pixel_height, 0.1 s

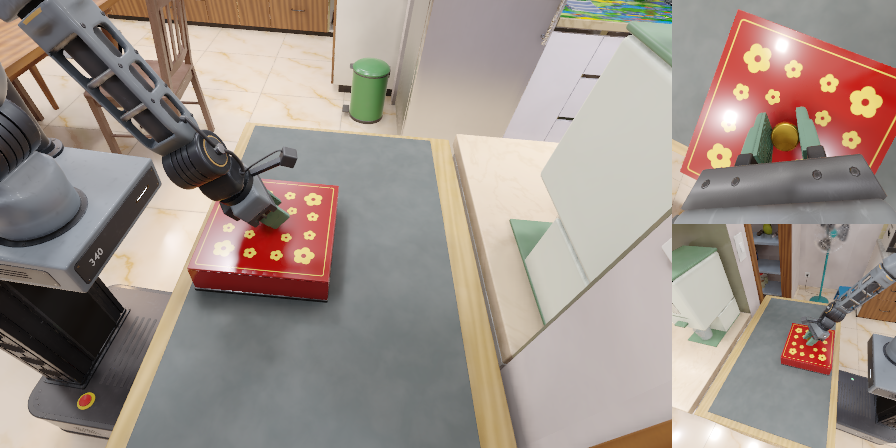R -92 496 464, 50 83 26, 46 0 -89, 31. Camera 599, 4 75 66, 100 -5 0

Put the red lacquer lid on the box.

R273211102500500500524
